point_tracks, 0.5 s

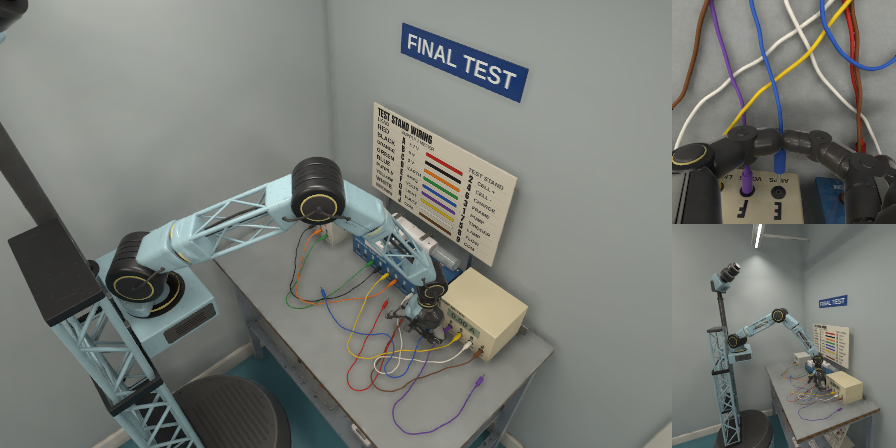R 277 351 1471, 5 71 70, -69 -48 54, 0, tips 0 -13 158, 30 120 160, 0 7 161, -30 111 168. Camera 1326, -4 -72 -69
0: (424.9, 311.3, 1.387)
1: (424.2, 334.8, 1.466)
2: (419.3, 331.0, 1.477)
3: (0.000, -0.013, 0.158)
4: (0.030, 0.120, 0.160)
5: (0.000, 0.007, 0.161)
6: (-0.030, 0.111, 0.168)

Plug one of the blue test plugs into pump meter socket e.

0: (427.9, 307.9, 1.405)
1: (427.0, 331.6, 1.483)
2: (422.3, 327.7, 1.494)
3: (0.000, -0.009, 0.156)
5: (0.000, -0.001, 0.157)
6: (-0.030, 0.111, 0.167)
